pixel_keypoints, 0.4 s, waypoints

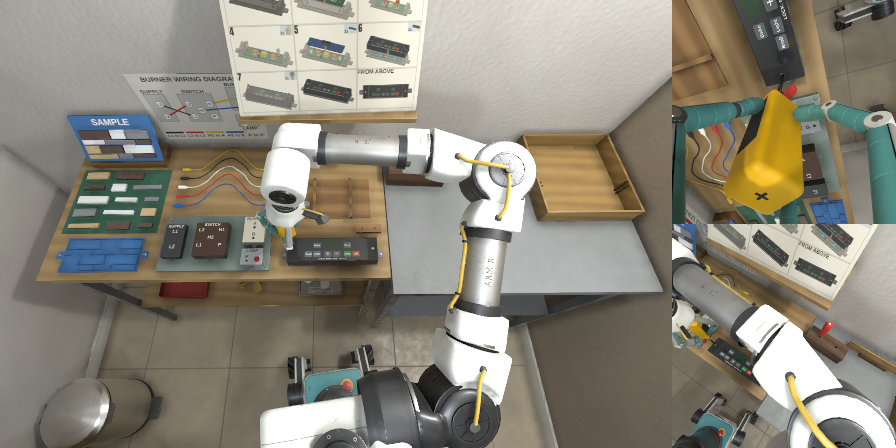R -129 21 833, -14 34 93, -73 60 -33, 33, tips 0 -28 198, 12 10 196, -17 18 198. Camera 953, 0 -44 -90

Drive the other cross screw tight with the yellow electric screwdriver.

R449485509455505505443518511t500530491i477483489m529476485
